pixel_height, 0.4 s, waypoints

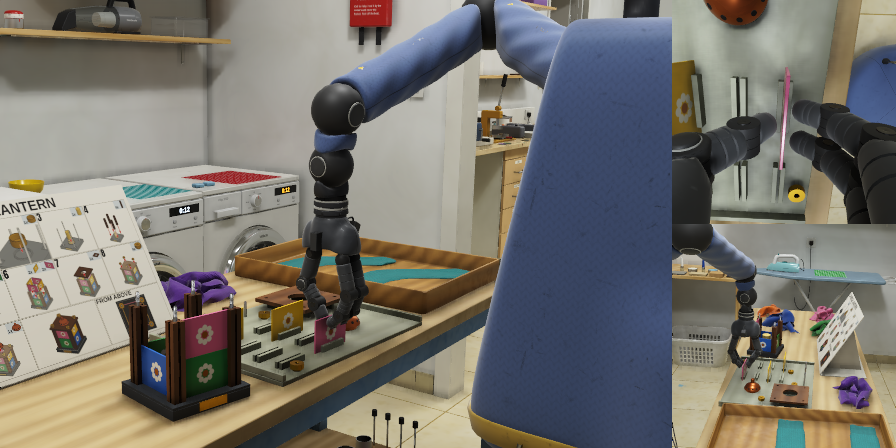R -2 434 1418, 1 100 0, 80 -1 -60, 12, tips 0 -18 176, 15 16 178, -15 16 178. Camera 506, 0 19 98, 100 -2 0

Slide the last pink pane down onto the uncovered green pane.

R329312072500500500489t500506500i500496500m500495500
